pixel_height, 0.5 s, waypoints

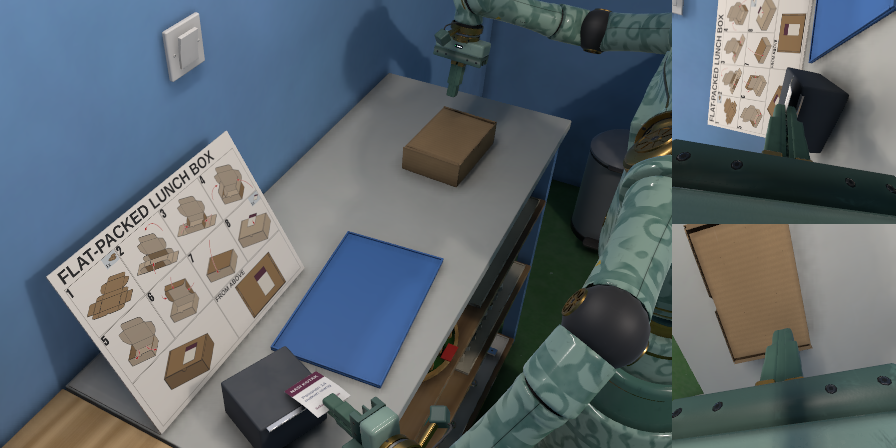R 261 839 1467, -13 98 -16, -85 -3 53, 0. L -5 869 639, -61 18 77, 11 98 -14, 0. Base. Camera 971, 0 64 77, 100 0 0

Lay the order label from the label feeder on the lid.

R452090133500500500501 L377309104499490500499 B500500500
